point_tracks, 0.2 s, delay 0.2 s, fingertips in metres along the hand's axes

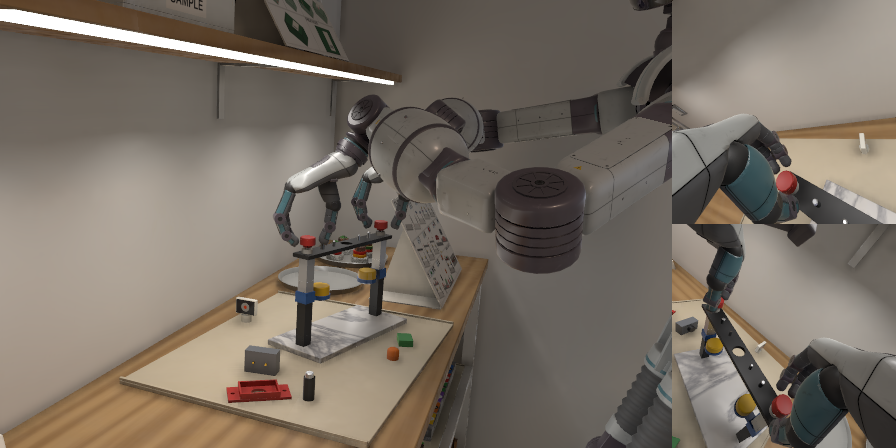R 103 -9 1447, -5 98 19, -99 -8 12, 42, tips 21 27 153, 34 89 155, 9 89 154. L -55 23 1242, -5 98 18, 96 0 29, 43, tips 21 -26 153, 33 -89 155, 9 -89 154. Base. Camera 1327, 5 -98 -19
0: (383.8, 166.3, 1.424)
1: (393.9, 220.0, 1.443)
2: (366.8, 218.0, 1.451)
3 thumb: (0.021, 0.027, 0.153)
4 index: (0.034, 0.089, 0.155)
5 middle: (0.009, 0.089, 0.154)
10: (309.7, 173.4, 1.220)
11: (322.4, 234.6, 1.251)
12: (291.2, 234.9, 1.233)
13 thumb: (0.021, -0.026, 0.153)
14 index: (0.033, -0.089, 0.155)
15 middle: (0.009, -0.089, 0.154)
base: (0.000, 0.000, 0.000)

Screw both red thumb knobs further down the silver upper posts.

0: (383.7, 166.3, 1.424)
1: (393.6, 219.7, 1.448)
2: (366.9, 218.4, 1.446)
4 index: (0.034, 0.088, 0.155)
5 middle: (0.009, 0.088, 0.154)
10: (309.5, 173.5, 1.221)
11: (320.3, 234.6, 1.252)
12: (293.0, 235.1, 1.234)
13 thumb: (0.021, -0.032, 0.152)
14 index: (0.033, -0.086, 0.154)
15 middle: (0.009, -0.086, 0.153)
